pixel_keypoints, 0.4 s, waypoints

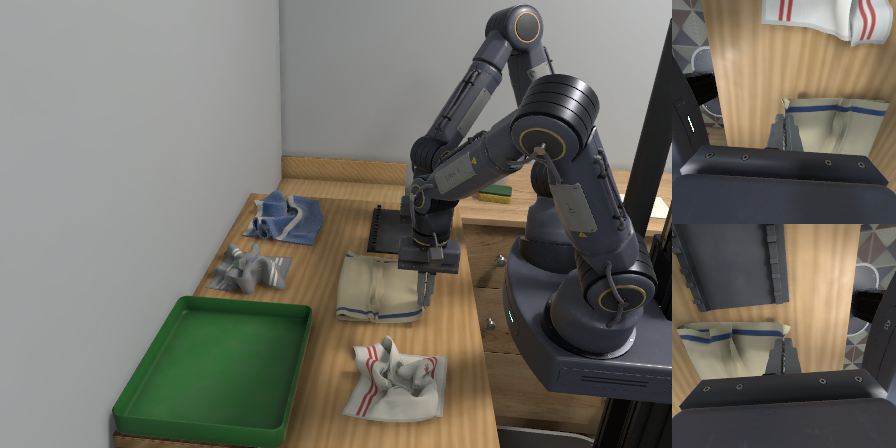R 192 59 1344, -2 89 45, 99 8 -11, 2. L 171 143 1176, -2 89 46, -99 -8 11, 2. Base. Camera 706, 2 -89 -46

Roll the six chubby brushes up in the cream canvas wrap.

R588455495579528495586529496 L589517494580598494588599494 B500500500
